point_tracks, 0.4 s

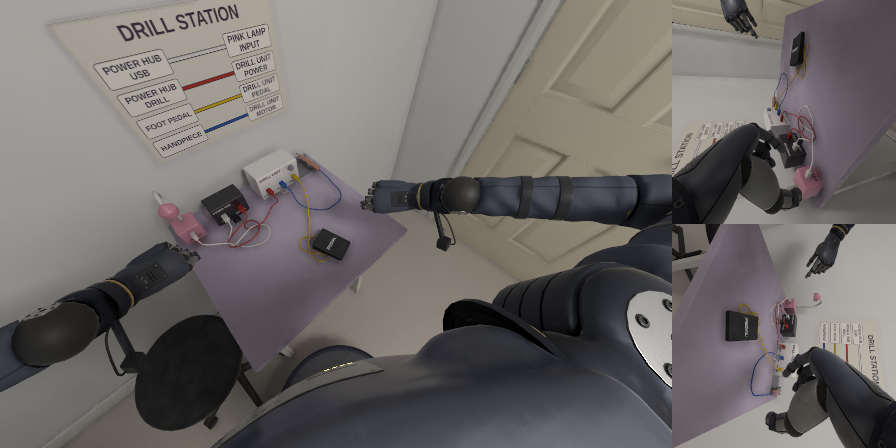R 111 -61 612, -15 -17 97, -98 11 -14, 36, tips 15 11 125, 15 82 125, 6 43 74, -10 40 66, -21 39 60. L -359 91 505, -45 -4 89, -77 52 -37, 36, tips 15 -12 124, 15 -82 126, 7 -44 74, -10 -40 66, -21 -39 60. Camera 614, 0 -58 -81
0: (393.5, 204.5, 0.495)
1: (385.4, 199.7, 0.615)
2: (365.6, 201.8, 0.608)
3: (0.015, 0.011, 0.125)
4: (0.015, 0.082, 0.125)
5: (0.006, 0.043, 0.074)
6: (-0.010, 0.040, 0.066)
7: (-0.021, 0.039, 0.060)
10: (163.4, 276.6, 0.398)
11: (162.5, 270.9, 0.495)
12: (188.3, 256.2, 0.516)
13: (0.015, -0.012, 0.124)
14: (0.015, -0.082, 0.126)
15: (0.007, -0.044, 0.074)
16: (-0.010, -0.040, 0.066)
17: (-0.021, -0.039, 0.060)

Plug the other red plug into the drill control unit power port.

0: (393.5, 204.3, 0.495)
1: (385.4, 199.5, 0.616)
2: (365.7, 201.5, 0.609)
4: (0.015, 0.081, 0.126)
5: (0.007, 0.043, 0.074)
6: (-0.010, 0.040, 0.065)
10: (156.6, 282.0, 0.390)
11: (156.9, 275.4, 0.487)
12: (183.5, 260.2, 0.508)
13: (0.015, -0.013, 0.124)
14: (0.015, -0.081, 0.125)
17: (-0.021, -0.039, 0.059)
